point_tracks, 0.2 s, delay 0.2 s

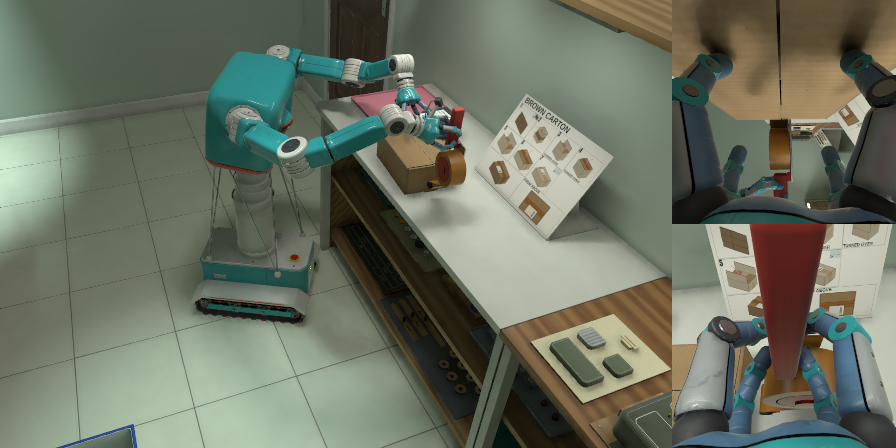R 344 -260 1735, 87 13 48, -7 99 -14, 27, tips 0 -19 123, 21 0 123, 0 22 123, -20 0 122. L 263 -334 2013, 19 98 0, 50 -10 86, 111, tips 0 62 123, 59 0 124, 0 -62 123, -63 0 123. Base. Camera 1112, 2 -79 -61
0: (419.2, 126.2, 1.678)
1: (452.3, 126.9, 1.738)
2: (451.6, 142.3, 1.732)
3: (0.000, -0.019, 0.123)
4: (0.021, 0.000, 0.123)
5: (0.000, 0.022, 0.123)
6: (-0.020, 0.000, 0.122)
10: (405.4, 90.5, 2.013)
11: (419.3, 125.9, 2.069)
12: (404.6, 124.0, 1.957)
13: (0.000, 0.062, 0.123)
14: (0.059, 0.000, 0.124)
15: (0.000, -0.062, 0.123)
16: (-0.063, 0.000, 0.123)
base: (0.000, 0.000, 0.000)

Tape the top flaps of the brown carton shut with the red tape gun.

0: (418.5, 124.2, 1.686)
1: (451.3, 127.5, 1.745)
2: (450.9, 137.8, 1.741)
3: (0.002, 0.010, 0.104)
4: (-0.022, 0.003, 0.087)
5: (0.006, -0.023, 0.079)
6: (0.018, 0.003, 0.087)
10: (405.4, 93.9, 2.020)
11: (419.6, 129.2, 2.081)
12: (404.0, 127.3, 1.959)
13: (0.000, 0.072, 0.121)
14: (0.083, 0.000, 0.116)
16: (-0.062, 0.000, 0.123)
